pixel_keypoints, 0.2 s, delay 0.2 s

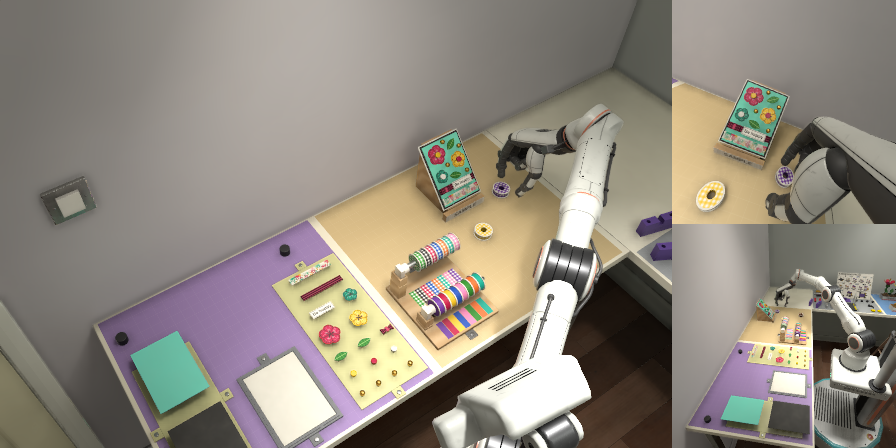R 452 -112 1716, -20 73 66, -46 -66 59, 33, tips 21 29 177, 21 104 178, 9 61 105, -14 57 94, -30 56 84. Base. Camera 2147, 0 -64 -77

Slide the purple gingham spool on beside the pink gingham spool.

R674381523672437532662421529t500500500i500500500m500500499r500500500l500500500 B500500500
